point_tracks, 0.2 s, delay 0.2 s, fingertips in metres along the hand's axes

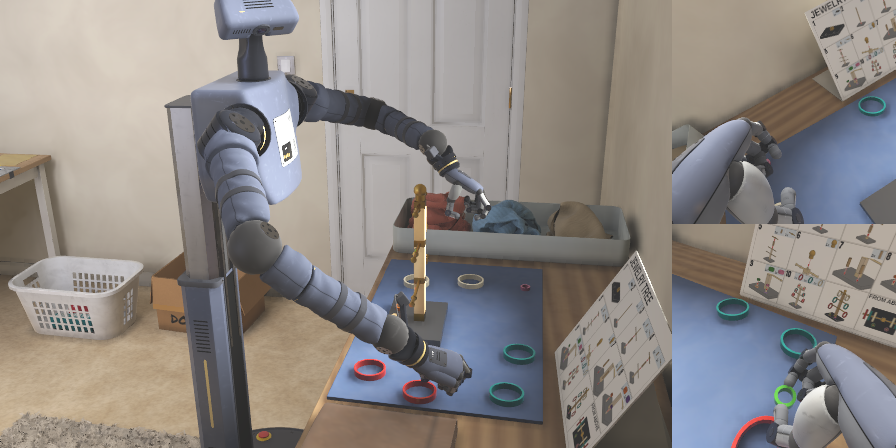R 224 327 1527, 10 67 74, 99 1 -14, 11, tips 18 28 106, 18 65 108, 6 44 66, -10 41 59, -21 41 54. L 335 -7 1896, -6 100 8, -94 -8 33, 22, tips 16 -21 106, 17 -73 107, 6 -44 74, -10 -40 66, -21 -39 60. Base. Camera 892, -4 -94 -35
0: (443.9, 349.9, 1.438)
1: (435.8, 380.8, 1.529)
2: (450.8, 381.4, 1.525)
3 thumb: (0.018, 0.028, 0.106)
4 index: (0.018, 0.065, 0.108)
5 middle: (0.006, 0.044, 0.066)
6 ring: (-0.010, 0.041, 0.059)
7 little: (-0.021, 0.041, 0.054)
10: (468.9, 173.4, 1.887)
11: (457.4, 219.5, 1.903)
12: (473.8, 220.8, 1.889)
13 thumb: (0.016, -0.021, 0.106)
14 index: (0.017, -0.073, 0.107)
15 middle: (0.006, -0.044, 0.074)
16 ring: (-0.010, -0.040, 0.066)
17 little: (-0.021, -0.039, 0.060)
base: (0.000, 0.000, 0.000)

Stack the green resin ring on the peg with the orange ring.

0: (415.8, 339.3, 1.476)
1: (414.2, 369.2, 1.568)
2: (427.2, 370.7, 1.560)
3 thumb: (0.018, 0.029, 0.106)
4 index: (0.018, 0.061, 0.106)
5 middle: (0.006, 0.044, 0.068)
6 ring: (-0.010, 0.041, 0.060)
10: (469.4, 173.7, 1.887)
11: (457.8, 219.8, 1.903)
12: (474.2, 221.1, 1.889)
14 index: (0.016, -0.073, 0.107)
16 ring: (-0.010, -0.040, 0.065)
